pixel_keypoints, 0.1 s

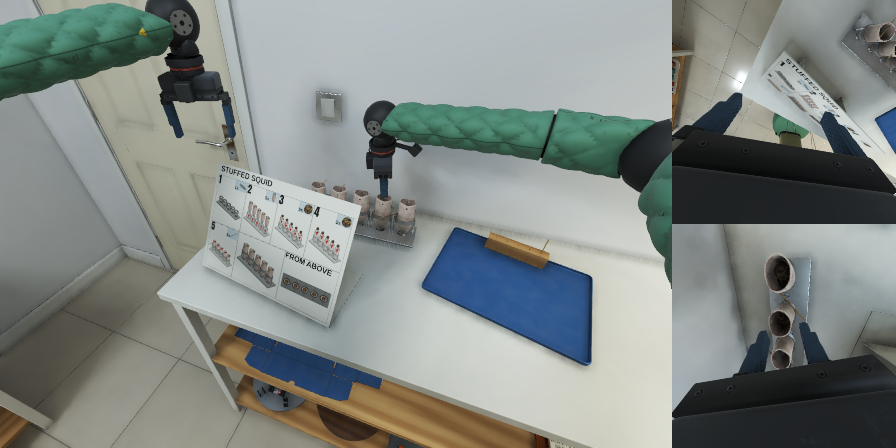R 141 -106 858, 15 69 71, -13 72 -68, 43. L -298 -211 672, 0 77 63, 100 0 0, 110. Base. Camera 638, 0 -77 -63

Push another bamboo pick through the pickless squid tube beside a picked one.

R542397490545437492547457501 L353275500398361500341361500 B500500500
